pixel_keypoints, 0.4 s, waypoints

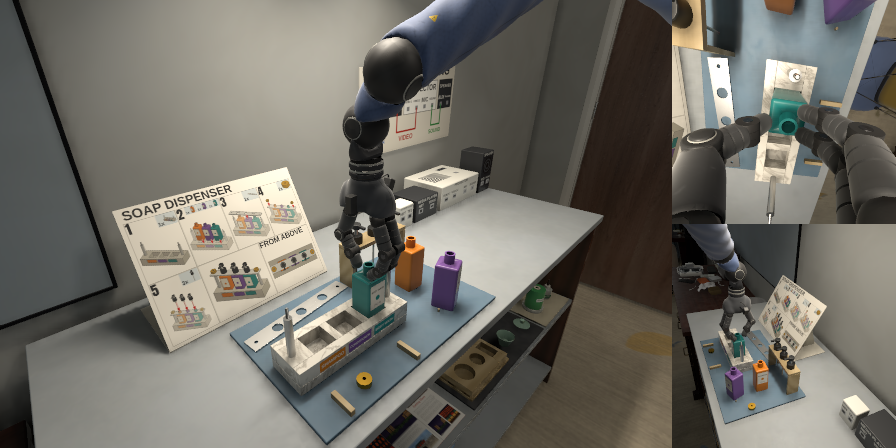R 60 77 689, 4 91 42, 73 26 -64, 28, tips 0 -26 176, 15 25 178, -15 25 178. Base. Camera 1341, -3 -91 -42

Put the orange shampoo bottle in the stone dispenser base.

R533447498522529497545539498t500501500i500500500 B500500500
